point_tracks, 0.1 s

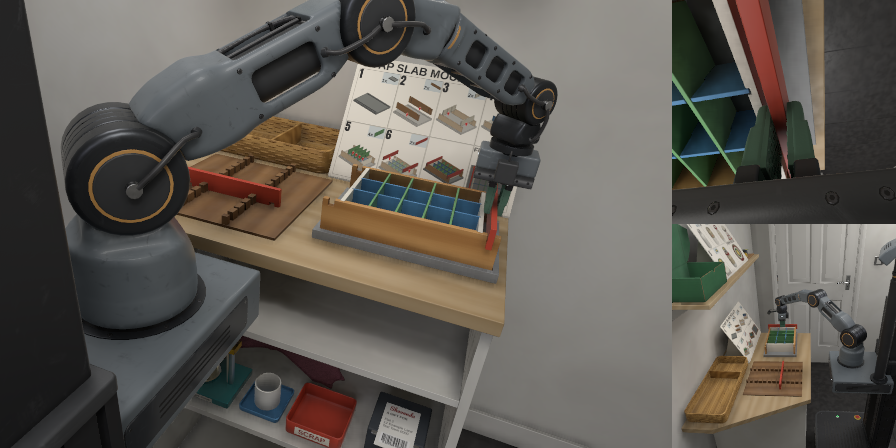R 281 -34 832, -11 88 46, 95 23 -22, 9. Base. Camera 415, 11 -88 -46
0: (512.2, 138.8, 0.777)
1: (484.9, 202.2, 0.835)
2: (501.8, 205.9, 0.829)
base: (0.000, 0.000, 0.000)

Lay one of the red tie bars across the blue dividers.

0: (512.0, 139.4, 0.778)
1: (481.1, 202.0, 0.837)
2: (505.5, 207.3, 0.828)
